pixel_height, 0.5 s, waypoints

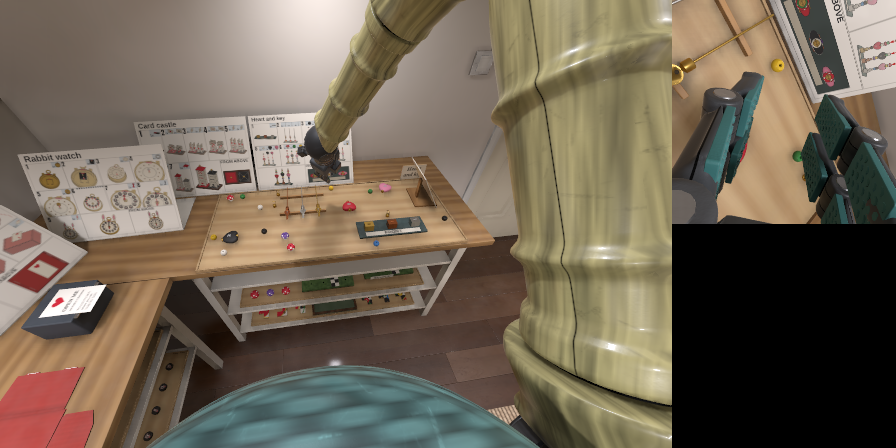R -28 468 728, 4 77 64, 57 -54 62, 40. Base. Head -7 45. Camera 653, 0 71 71, 100 0 0

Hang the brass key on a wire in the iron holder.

R318177142466560512500 B500500500
